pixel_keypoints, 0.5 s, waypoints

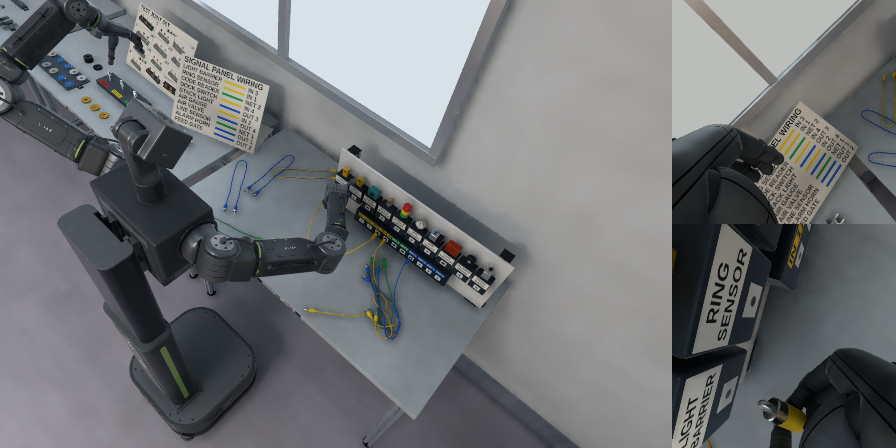R -23 -122 1658, -31 -52 80, 20 78 59, 0, tips 14 33 90, 16 42 91, 5 38 53, -8 36 48, -18 35 43. L -619 -496 1286, -13 60 79, -65 55 -52, 81, tips 13 10 103, 18 -89 104, 3 -90 105, -11 -90 102, -24 -88 86. Base. Camera 1390, 13 -60 -79

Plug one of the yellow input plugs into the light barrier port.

R496482486483465492486470491t501509495i501492495m500500500r500500499l500500500 L280189499275257499306239499 B500500500
